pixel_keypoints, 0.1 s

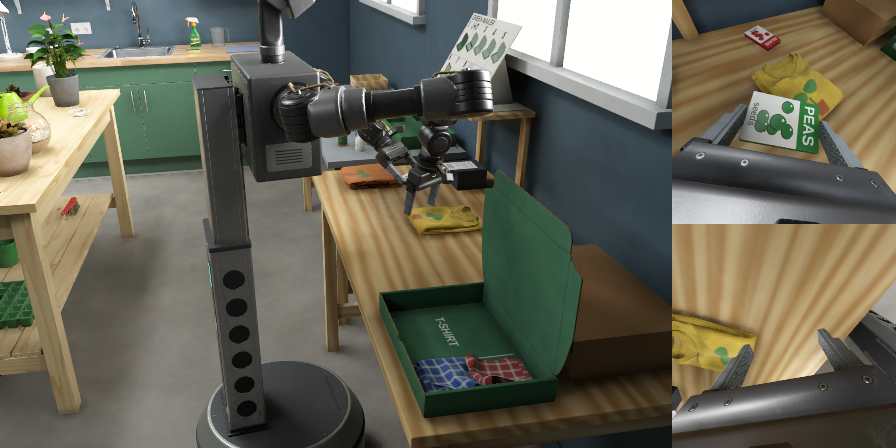R 237 -52 1789, -12 83 54, -74 29 -61, 90. L 248 -162 2107, 62 76 -21, -64 32 -70, 98. Base. Camera 1658, -2 -91 -41

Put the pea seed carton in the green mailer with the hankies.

R594410509599457510571474507 L551392486564439487582426483 B500500500
